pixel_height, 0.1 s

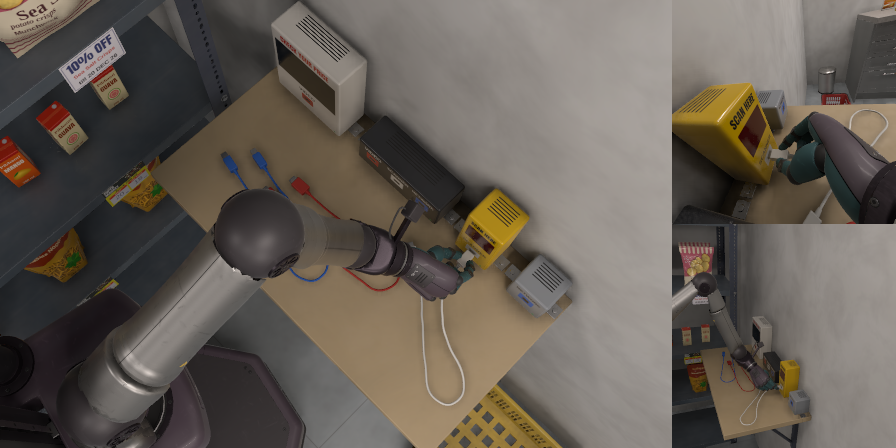R 215 1226 348, 57 69 46, 62 1 -78, 2, tips 11 36 123, 15 61 126, 6 45 63, -10 43 56, -22 42 51. Camera 1275, 0 95 32, 100 0 0

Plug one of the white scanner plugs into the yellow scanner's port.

R463253049513499487498t507528488i507466483m500500500r500500500l500500500
